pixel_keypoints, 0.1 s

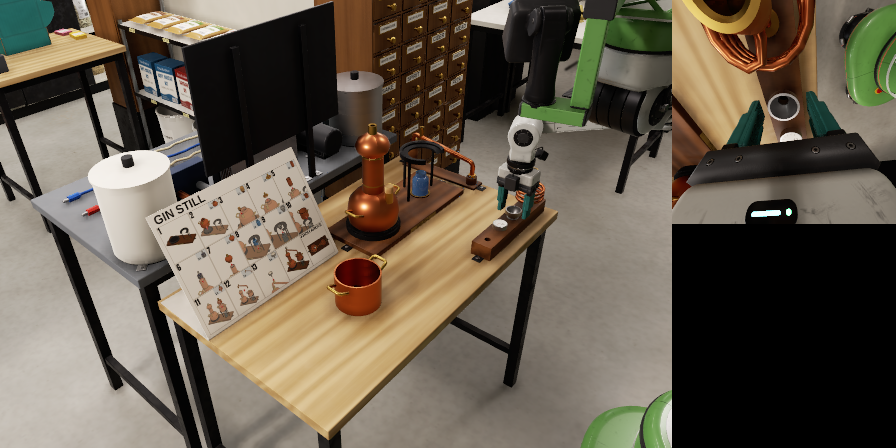R 474 -40 1548, 5 83 56, 74 35 -57, 60. Base. Camera 921, -4 -83 -56

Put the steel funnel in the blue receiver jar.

R681417500669473493682479507 B500500500
